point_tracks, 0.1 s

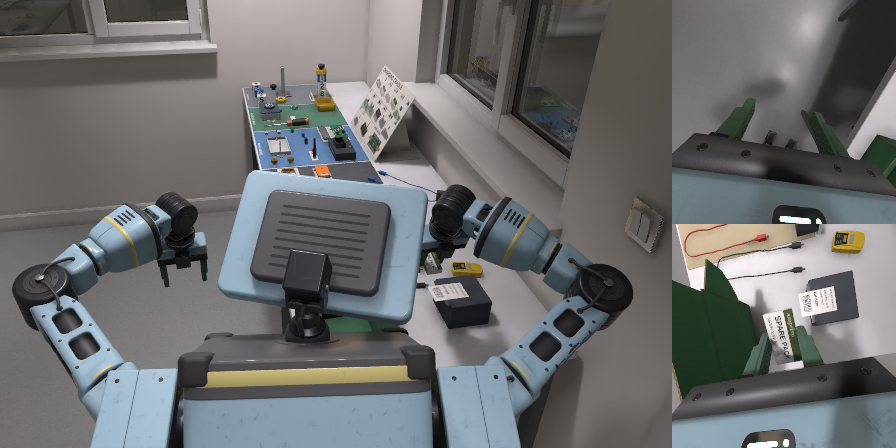R 218 81 1321, -9 55 83, 97 -12 19, 35. L -361 130 1375, -8 75 66, 95 -14 27, 77. Base. Camera 1746, 1 -85 -53
0: (442.4, 230.1, 1.222)
1: (418.2, 259.8, 1.316)
2: (440.8, 256.6, 1.326)
10: (179.2, 240.7, 1.296)
11: (204.9, 273.8, 1.388)
12: (163.5, 280.4, 1.362)
base: (0.000, 0.000, 0.000)

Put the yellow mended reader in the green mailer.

0: (442.3, 230.0, 1.222)
1: (418.7, 259.7, 1.316)
2: (440.1, 256.7, 1.326)
base: (0.001, 0.007, -0.013)
